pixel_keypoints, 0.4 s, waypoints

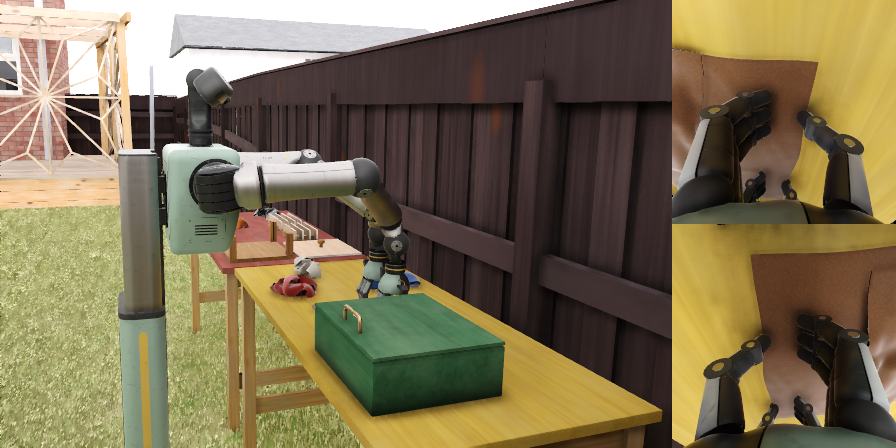R 169 287 1879, -4 98 17, -95 2 -31, 29, tips 0 -24 145, 23 22 147, 0 23 146, -23 22 146. L 127 259 2029, -5 98 17, 95 -1 31, 28, tips 0 24 145, 23 -22 146, 0 -22 147, -23 -22 146. Base. Camera 634, 1 -98 -18

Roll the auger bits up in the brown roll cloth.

R556584499560643498549643500t500506500i500492500m500493500r500492500 L539565500542619499532620501t500494500i500508500m500508500r500507500 B500500500
